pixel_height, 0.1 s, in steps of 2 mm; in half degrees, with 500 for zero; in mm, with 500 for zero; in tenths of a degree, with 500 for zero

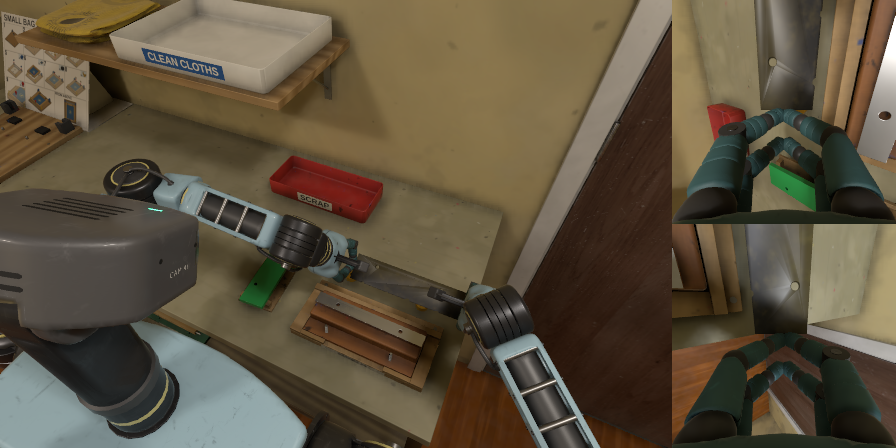R 240 655 404, 18 82 55, 37 -57 73, 0, tips 18 -4 130, 19 6 131, -19 4 130, -19 -6 130. L 0 654 525, 33 81 48, -37 58 -73, 0, tips 18 5 130, 19 -6 131, -19 -5 130, -19 5 130. Base. Camera 1538, -2 72 69, 100 2 0

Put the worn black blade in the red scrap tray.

R456286441502500500501t500516492i500476485m500478487r500523487 L333241442502501499500t500484491i500524486m500521487r500479487 B500500500
